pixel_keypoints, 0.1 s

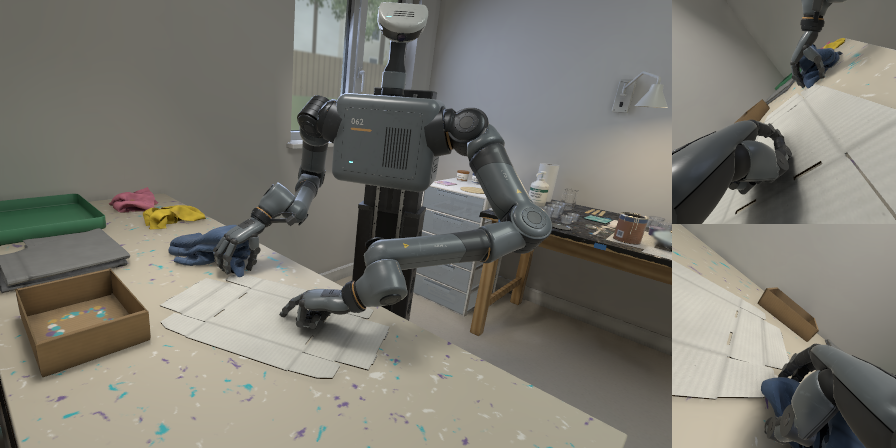R -268 117 1079, -19 96 20, -74 0 -67, 52, tips 17 13 123, 27 81 125, 6 82 124, -16 82 121. L -64 233 869, -38 85 35, 89 44 -10, 0, tips 35 -77 94, 30 -111 120, 6 -40 65, -13 -38 60. Base. Camera 482, 7 -95 -31

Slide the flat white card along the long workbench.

R408500500413562498391564503t500509499i500496500m500498500r500494500 L489595502475662501467657502t500500500i499512503m500500500r500500500 B500500500
